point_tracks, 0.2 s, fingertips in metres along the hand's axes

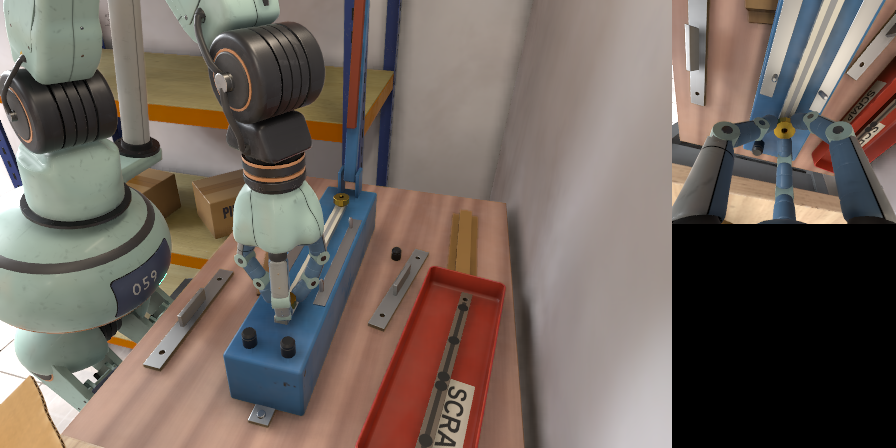R -59 83 517, 0 84 54, 90 24 -37, 20, tips 0 -17 146, 16 8 147, -15 10 146. Base. Camera 453, 1 -84 -54
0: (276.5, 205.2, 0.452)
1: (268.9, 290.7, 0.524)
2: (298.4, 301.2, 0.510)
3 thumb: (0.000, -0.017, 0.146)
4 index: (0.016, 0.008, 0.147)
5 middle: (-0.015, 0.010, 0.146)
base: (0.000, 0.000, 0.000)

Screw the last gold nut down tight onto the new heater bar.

0: (277.1, 205.0, 0.451)
1: (278.1, 290.3, 0.523)
2: (289.6, 302.1, 0.507)
3 thumb: (0.000, -0.003, 0.139)
4 index: (-0.005, 0.000, 0.135)
5 middle: (0.001, -0.001, 0.136)
